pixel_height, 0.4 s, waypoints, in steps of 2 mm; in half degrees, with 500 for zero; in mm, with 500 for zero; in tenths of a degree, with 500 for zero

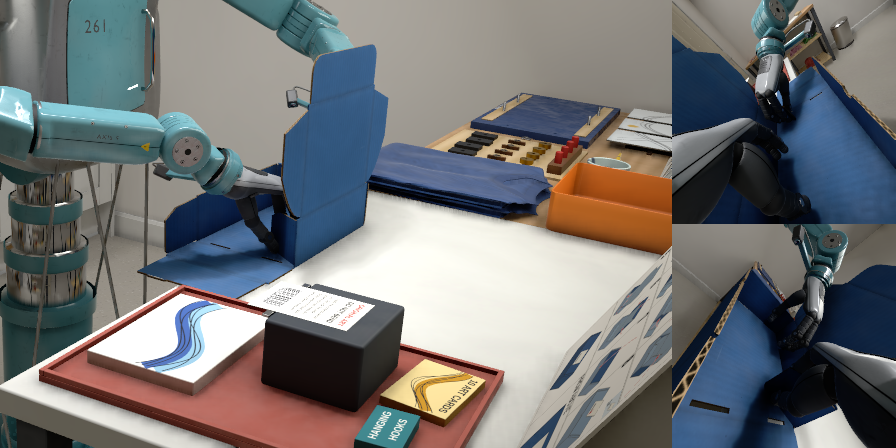R -44 462 1252, 32 95 4, 76 -28 59, 0, tips 16 42 124, 20 54 126, 3 53 125. L 12 441 1376, 0 100 0, 11 0 99, 65, tips 15 -7 124, 21 -86 126, 4 -87 126. Base. Camera 1281, 3 32 95, 100 -9 0

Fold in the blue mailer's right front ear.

R276247406501499499500t502524489i500480491m501494497 L317227403500499500499t500501500i500500500m500501500 B500500500
